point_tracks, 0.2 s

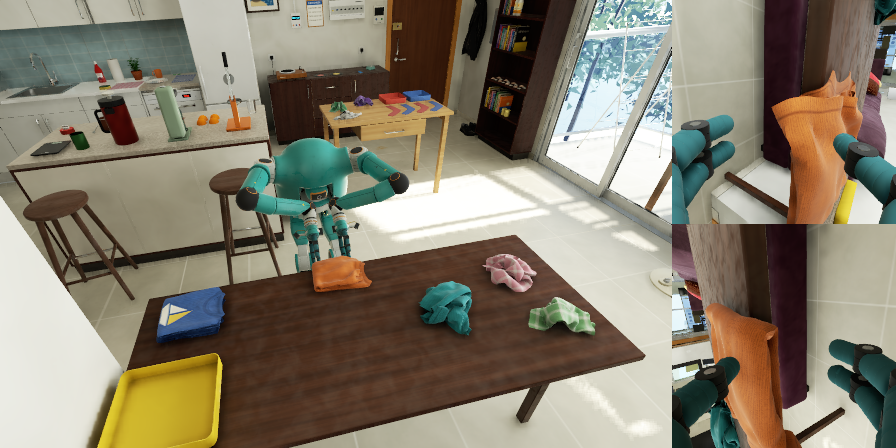R -82 145 1464, 18 90 -39, -8 40 91, 71, tips 0 -45 146, 12 43 146, -12 43 147. L 50 124 1489, 21 91 -37, 7 -39 -92, 79, tips 0 49 145, 12 -48 147, -12 -48 147. Base. Camera 959, -5 -82 -58
0: (311.3, 231.3, 1.511)
1: (316.0, 253.5, 1.423)
2: (315.5, 260.2, 1.506)
3: (0.000, -0.045, 0.146)
4: (0.012, 0.043, 0.146)
5: (-0.012, 0.043, 0.147)
10: (340.6, 226.4, 1.533)
11: (347.7, 247.8, 1.443)
12: (345.4, 255.0, 1.535)
13: (0.000, 0.049, 0.145)
14: (0.012, -0.048, 0.147)
15: (-0.012, -0.048, 0.147)
base: (0.000, 0.000, 0.000)

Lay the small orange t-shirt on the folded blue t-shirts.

0: (311.8, 233.5, 1.498)
1: (316.6, 256.1, 1.410)
2: (316.0, 262.8, 1.493)
4: (0.012, 0.044, 0.146)
5: (-0.012, 0.044, 0.147)
10: (341.4, 228.6, 1.521)
11: (348.7, 250.3, 1.430)
12: (346.3, 257.5, 1.522)
